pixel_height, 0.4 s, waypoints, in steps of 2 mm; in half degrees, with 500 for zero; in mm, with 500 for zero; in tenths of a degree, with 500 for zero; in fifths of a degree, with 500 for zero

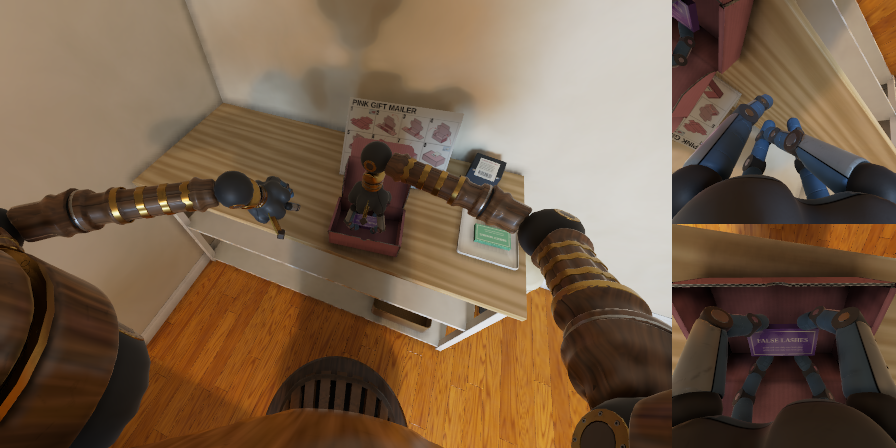R 105 743 531, 0 100 0, -50 0 86, 65, tips 0 -43 178, 41 -2 177, -3 42 177, -42 4 177. L -163 661 536, 21 83 52, -30 56 -77, 0, tips 0 -28 160, 32 -5 189, -1 -36 190, -25 -4 188. Base. Head 8 55. Camera 1609, 0 82 57, 100 0 0

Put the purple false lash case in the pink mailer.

R364226412501500500485t499509497i490510497m510489496r512489496 L285204474t500499499i500500500m500502499r492500501 B500500500 E501500
